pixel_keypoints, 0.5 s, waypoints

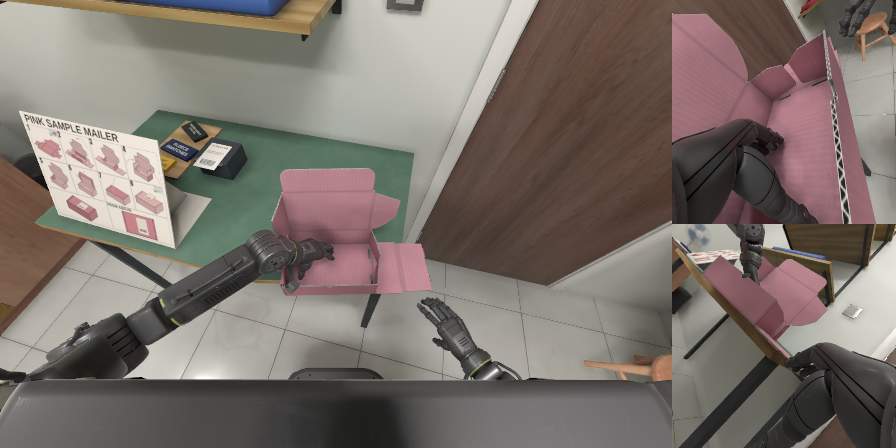R 235 250 658, -28 -1 96, -38 -92 -12, 81, tips 12 -14 102, 18 89 104, 3 93 104, -10 93 101, -24 91 84. L -53 115 699, 1 56 83, -81 49 -32, 81, tips 13 11 103, 18 -89 104, 3 -89 105, -11 -90 102, -23 -87 86. Base. Head 0 56. Camera 1438, 0 -56 -83

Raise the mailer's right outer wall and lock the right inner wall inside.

R620687540592676535582625532t500500500i500503499m500500500r500500500l499502499 L476533516464580514494550514t500500501i500500500m500498500r500501500l500500499 B500500500
